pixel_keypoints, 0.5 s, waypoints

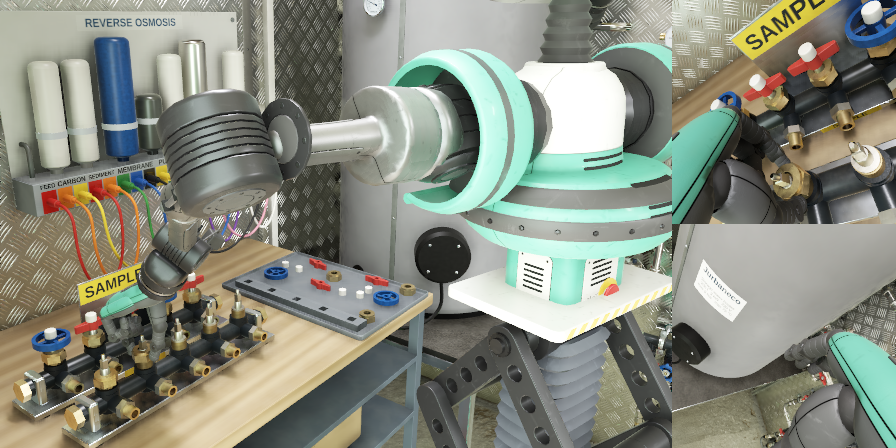R 448 -302 1241, -1 95 31, -13 -31 94, 96, tips 15 -12 123, 21 106 124, 4 106 125, -13 107 122, -28 104 102. L -303 196 976, -1 95 32, 91 14 -38, 16, tips 15 -24 124, 15 -66 125, 6 -44 63, -10 -43 56, -22 -41 51. Base. Camera 597, 1 -95 -32

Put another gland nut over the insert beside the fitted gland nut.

R731177500737276500710269500 L300586502311693504302688500t502480495i503518495m500500500r500500500l501500500 B500499500
